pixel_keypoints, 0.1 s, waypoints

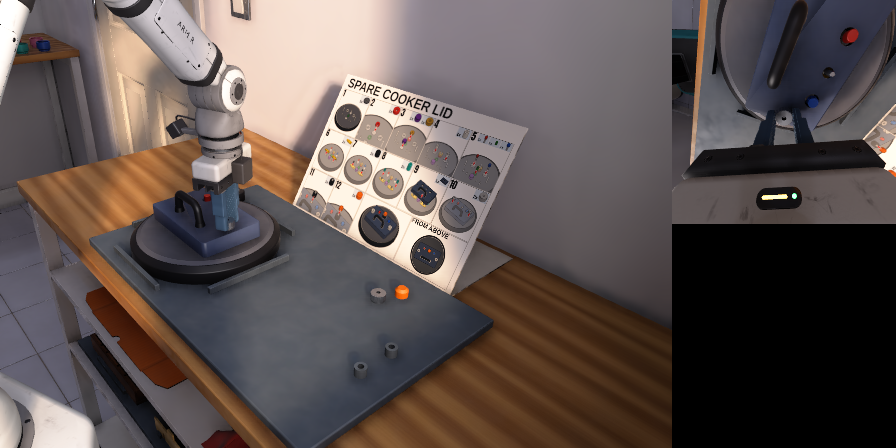R -184 -9 951, -3 87 49, 35 -45 83, 24. Base. Camera 557, 3 -87 -48

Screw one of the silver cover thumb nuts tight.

R386392500386493513396488487 B500500500
